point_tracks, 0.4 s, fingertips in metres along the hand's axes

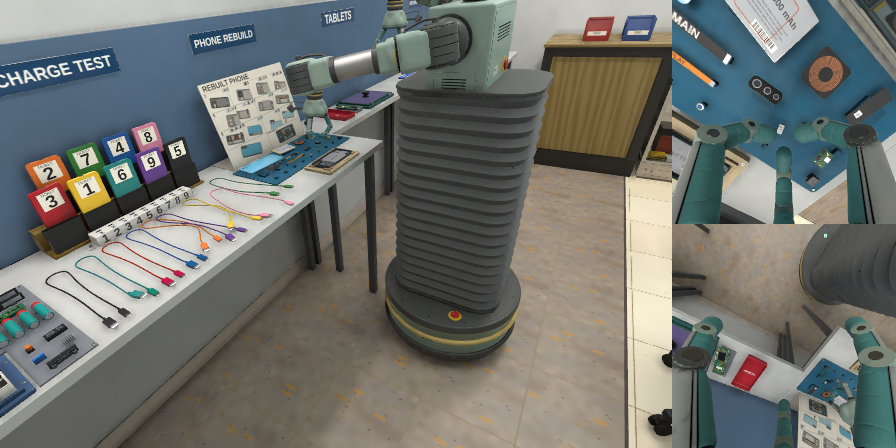R 234 -680 1445, 8 84 54, -54 49 -68, 142, tips 0 -82 147, 71 41 147, -71 41 147. L -77 -333 1405, 1 85 53, -60 -42 68, 21, tips 0 21 133, 15 -9 133, -15 -9 133. Base. Camera 1310, -8 -84 -54
0: (393.9, 17.8, 1.381)
1: (402.2, 49.0, 1.501)
2: (384.6, 55.9, 1.390)
3 thumb: (0.000, -0.082, 0.147)
4 index: (0.071, 0.041, 0.147)
5 middle: (-0.071, 0.041, 0.147)
10: (313.9, 105.2, 1.341)
11: (312.0, 135.4, 1.419)
12: (318.0, 138.2, 1.391)
13 thumb: (0.000, 0.021, 0.133)
14 index: (0.015, -0.009, 0.133)
15 middle: (-0.015, -0.009, 0.133)
base: (0.000, 0.000, 0.000)

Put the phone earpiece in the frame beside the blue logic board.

0: (393.9, 17.8, 1.381)
1: (402.2, 48.9, 1.501)
2: (384.6, 55.9, 1.390)
10: (313.6, 106.9, 1.342)
11: (314.0, 137.5, 1.417)
12: (319.8, 139.1, 1.396)
13 thumb: (0.000, 0.017, 0.131)
14 index: (0.011, -0.006, 0.130)
15 middle: (-0.010, -0.005, 0.130)
base: (0.000, 0.000, -0.001)
